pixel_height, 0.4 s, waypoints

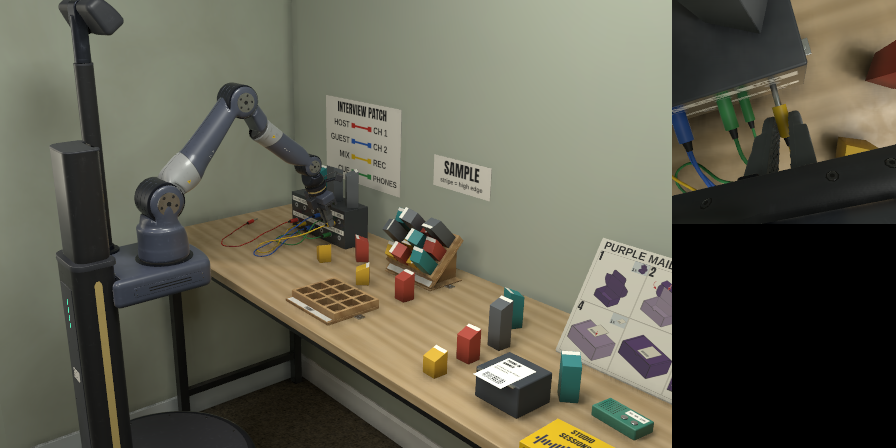R -29 785 2388, 29 93 21, 59 0 -81, 12. Base. Camera 884, 0 31 95, 100 1 0

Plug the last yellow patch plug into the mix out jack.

R330220100500500500488 B500500500
